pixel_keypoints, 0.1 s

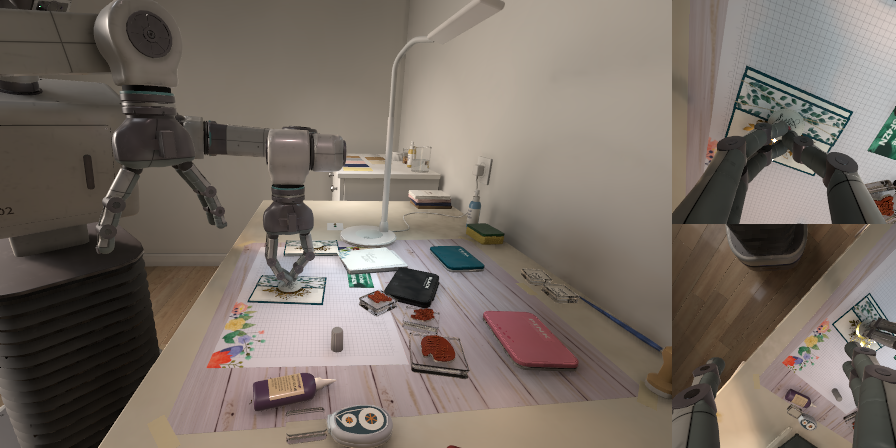R -236 6 454, -2 95 31, 67 -22 71, 126, tips 0 -75 146, 12 74 147, -12 74 147. L -92 98 636, -3 95 30, 95 -6 30, 0, tips 0 6 145, 12 -4 147, -12 -3 146. Camera 328, 2 -95 -31

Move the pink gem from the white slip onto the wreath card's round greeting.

R319373500 L452490503458576503448578503t500497499i500503499m500502499
